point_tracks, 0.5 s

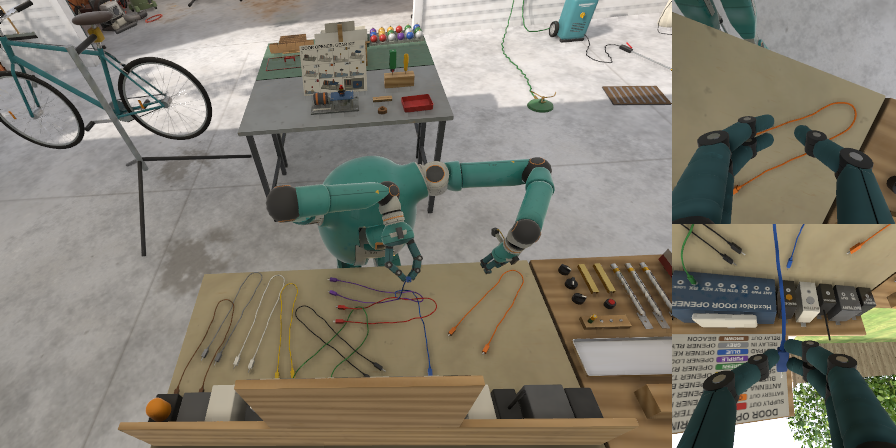R 198 141 998, 23 97 -9, 97 -23 4, 5, tips 0 -13 145, 12 8 146, -12 10 147. L 530 142 1213, -2 51 86, 95 -25 17, 22, tips 0 20 145, 12 -19 146, -12 -19 146. Base. Camera 2038, -10 -67 -74
0: (395.9, 231.9, 1.009)
1: (402.1, 275.0, 0.997)
2: (410.9, 272.9, 0.998)
3: (0.000, -0.013, 0.145)
4: (0.012, 0.008, 0.146)
5: (-0.012, 0.010, 0.147)
10: (507.6, 249.2, 1.110)
11: (497.8, 263.6, 1.216)
12: (486.9, 266.9, 1.209)
13: (0.000, 0.020, 0.145)
14: (0.012, -0.019, 0.146)
15: (-0.012, -0.019, 0.146)
base: (0.000, 0.000, 0.000)

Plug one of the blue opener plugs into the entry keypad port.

0: (391.1, 189.5, 0.946)
1: (403.5, 231.7, 0.902)
2: (411.0, 229.6, 0.905)
3: (0.000, 0.007, 0.135)
4: (0.012, -0.007, 0.139)
5: (-0.012, -0.007, 0.138)
10: (507.5, 249.3, 1.110)
11: (497.7, 263.6, 1.217)
12: (486.8, 267.0, 1.210)
